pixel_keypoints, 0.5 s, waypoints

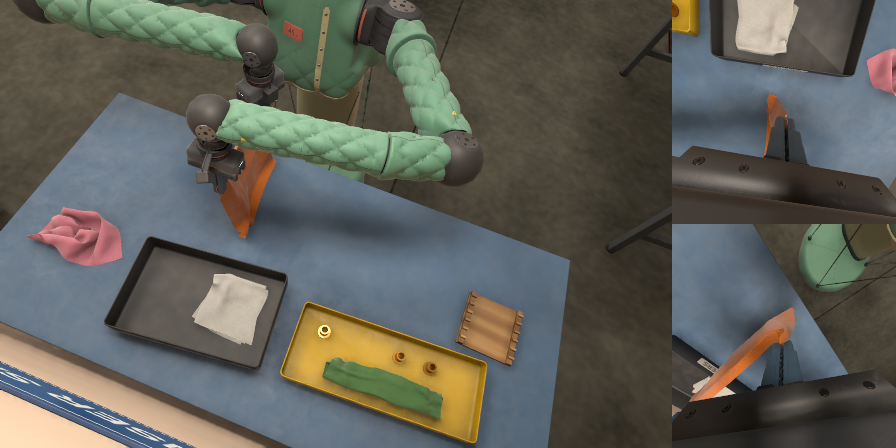R -185 -282 1070, -9 44 89, 69 -62 38, 2. L -265 -84 963, -14 55 82, -94 -34 7, 2. Base. Camera 1089, 9 -44 -89

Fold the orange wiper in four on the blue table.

R411289533412342531417338528 L366395537369445533374448534 B500500500
